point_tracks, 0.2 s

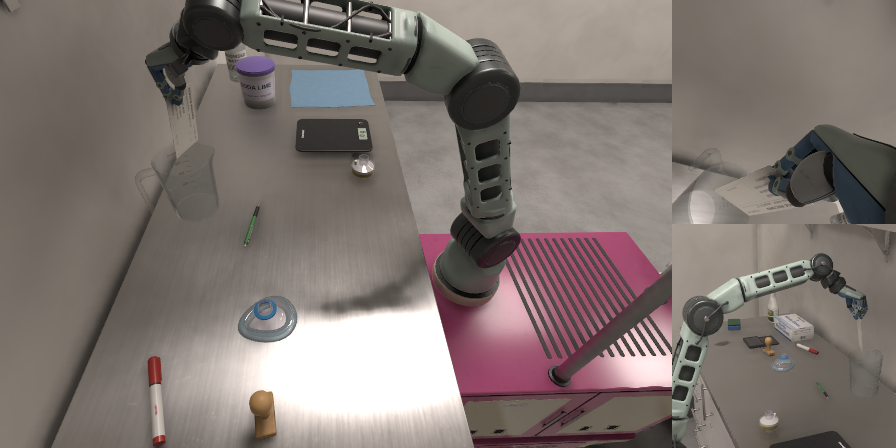R -292 -227 661, -16 55 82, -89 -43 12, 0, tips 13 33 104, 20 41 105, 5 43 105, -9 36 47, -18 35 43. Camera 619, 3 -69 -72
0: (156.6, 31.2, 0.563)
1: (177.4, 98.7, 0.660)
2: (168.1, 94.3, 0.662)
3: (0.013, 0.033, 0.104)
4: (0.020, 0.041, 0.105)
5: (0.005, 0.043, 0.105)
6: (-0.009, 0.036, 0.047)
7: (-0.018, 0.035, 0.043)

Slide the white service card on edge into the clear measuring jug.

0: (155.5, 30.9, 0.564)
1: (175.4, 98.2, 0.661)
2: (166.2, 93.6, 0.664)
3: (0.016, 0.047, 0.098)
4: (0.018, 0.035, 0.103)
5: (0.005, 0.037, 0.102)
6: (-0.009, 0.035, 0.047)
7: (-0.018, 0.034, 0.043)
